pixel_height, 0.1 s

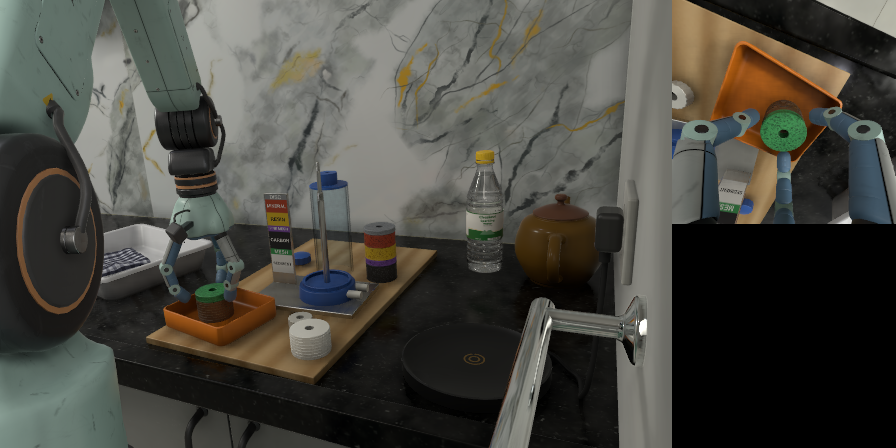R -215 306 755, 0 100 -1, -80 1 61, 64, tips 0 -40 146, 35 20 146, -35 20 146. Base. Camera 369, -2 28 96, 100 7 0

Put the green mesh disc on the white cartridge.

R211287063500500500493t500504500i496498500m504498500
